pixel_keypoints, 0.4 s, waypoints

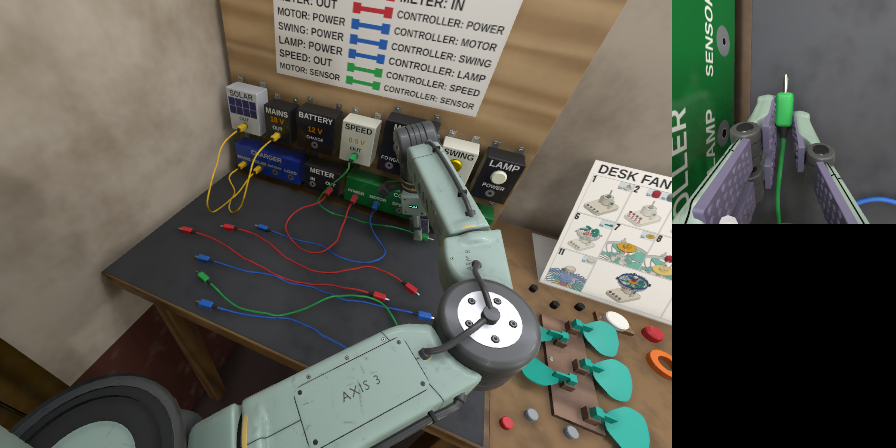R 201 17 732, 22 69 69, -34 72 -61, 12. Base. Camera 523, 8 -73 -68

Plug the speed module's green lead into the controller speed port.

R582435442579487456582497464
